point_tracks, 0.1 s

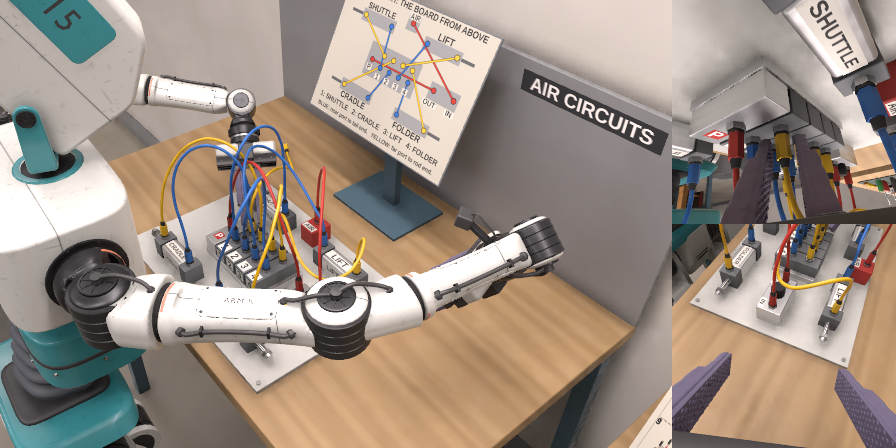R 144 117 1138, -52 35 78, 58 -52 63, 110. L -182 -11 1455, 11 98 -16, 99 -9 12, 23. Base. Camera 1000, 0 -77 -64
0: (468.1, 271.2, 1.044)
1: (400.2, 315.6, 1.097)
2: (438.7, 270.4, 1.178)
10: (246.1, 164.3, 1.474)
11: (261.1, 217.1, 1.458)
12: (240.9, 218.9, 1.453)
base: (0.000, 0.000, 0.000)

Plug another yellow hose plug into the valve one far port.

0: (468.1, 271.3, 1.045)
1: (400.1, 315.7, 1.097)
2: (438.7, 270.5, 1.179)
10: (246.0, 163.1, 1.474)
11: (262.5, 215.7, 1.459)
12: (239.5, 217.7, 1.452)
